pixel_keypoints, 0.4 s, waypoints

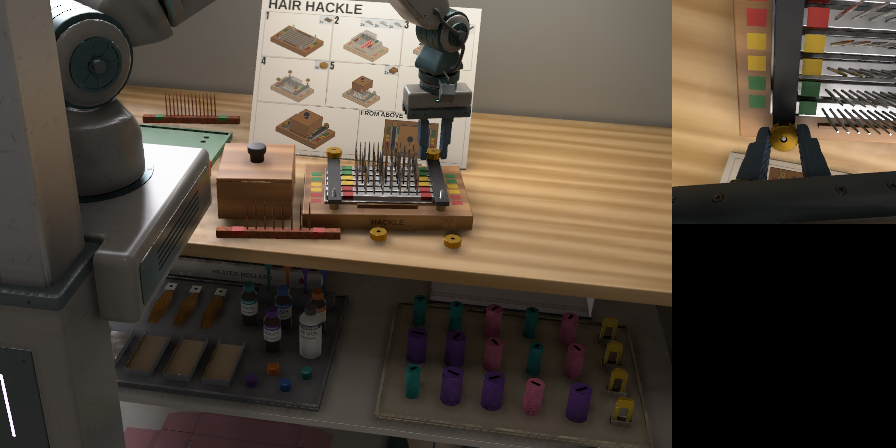R 172 -129 1552, -2 87 50, -99 6 -13, 26. Base. Camera 716, 2 -87 -49

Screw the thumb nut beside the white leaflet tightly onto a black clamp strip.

R600297499599394493591389505 B500500500
